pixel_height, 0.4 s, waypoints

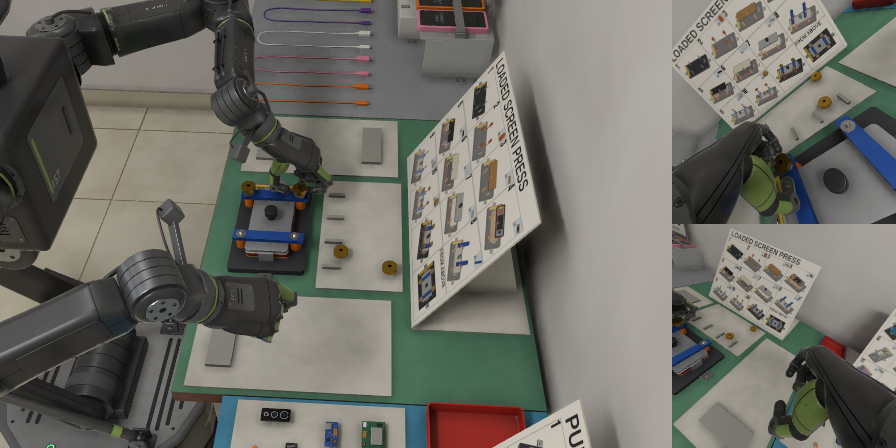R -109 782 569, -6 94 33, 99 1 14, 22, tips 16 21 107, 17 73 108, 6 43 74, -10 40 66, -21 39 60. L -59 893 923, 1 100 0, -100 1 5, 23, tips 17 -21 106, 17 -73 108, 7 -44 74, -10 -41 65, -22 -40 58. Base. Camera 934, 1 73 69, 100 -1 0

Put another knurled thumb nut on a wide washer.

R253312152500500500501t500500500i500500500m500500500r500500500l500500500 L303187067t500500500i500500500m500500501r500501501l500501501 B500500500
